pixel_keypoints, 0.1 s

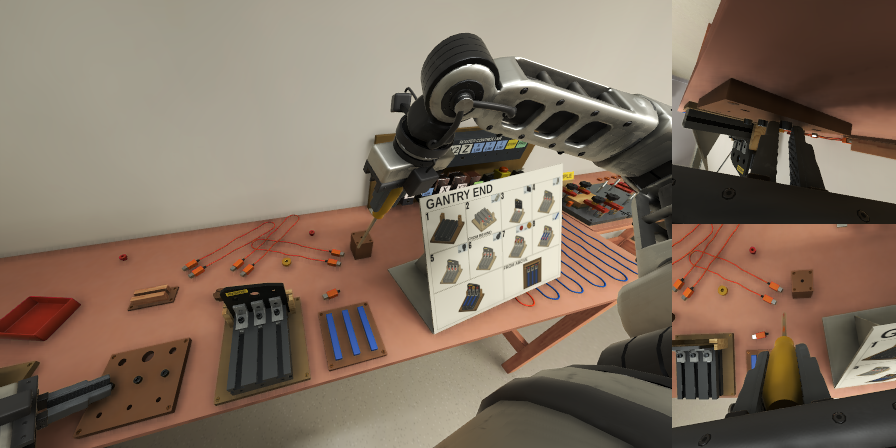R 87 -40 401, -15 49 86, 91 -26 31, 25. L -442 308 422, 63 0 78, -68 -47 56, 11. Base. Camera 537, 0 -76 -64

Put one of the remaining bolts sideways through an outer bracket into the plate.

R578388500539469504556462496 L150811496265733493266751501 B500500500
